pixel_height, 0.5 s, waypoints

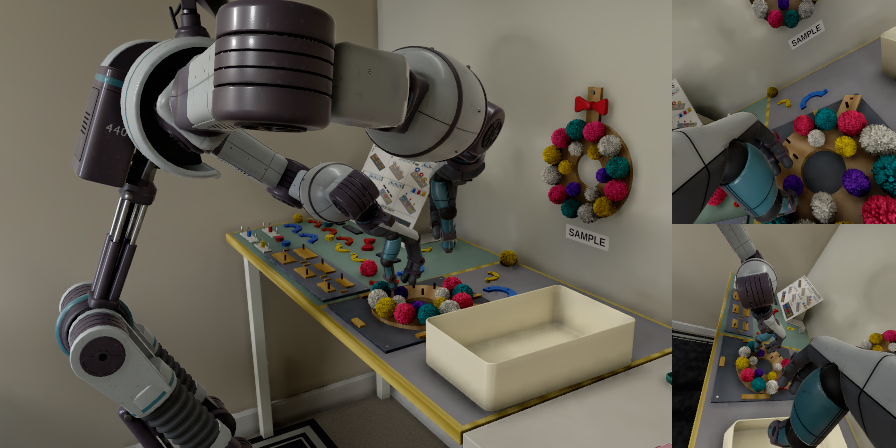R 181 363 1090, -1 100 0, 6 0 100, 49, tips 21 23 153, 33 93 154, 9 93 154. L 124 555 1364, 0 100 0, -75 0 -67, 31, tips 21 -32 153, 34 -83 155, 9 -84 154. Base. Camera 620, -1 29 96, 100 5 0

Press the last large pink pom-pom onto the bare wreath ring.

R444234257500500500499t501500500i500499500m500499500 L383252097500520501519t500509500i500489500m500490500 B500500500
